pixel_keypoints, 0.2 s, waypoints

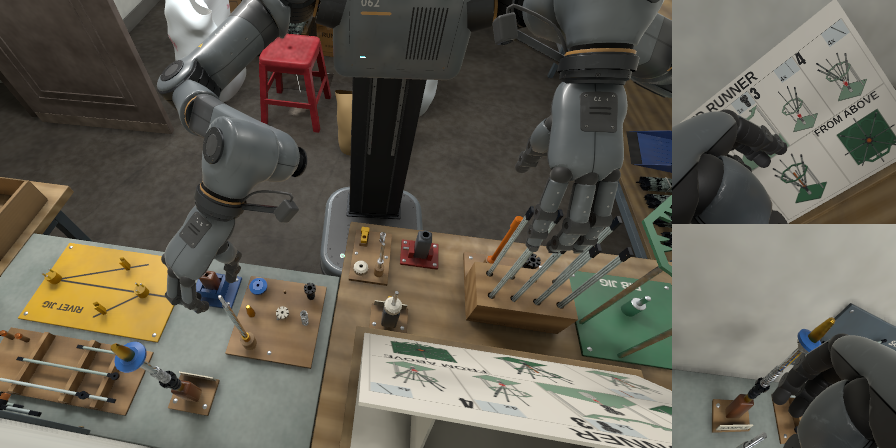R -184 96 556, -2 61 79, -68 57 -46, 40, tips 17 19 124, 26 75 125, 6 75 125, -13 41 66. L 238 -29 444, 1 58 82, 8 -81 57, 96, tips 17 13 122, 29 -106 123, 6 -107 125, -18 -107 121. Base. Camera 778, -1 -58 -82

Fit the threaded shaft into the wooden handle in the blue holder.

R358531518393581511367614519t500506500i499495500m500495500r500500500 L749344499 B500500500
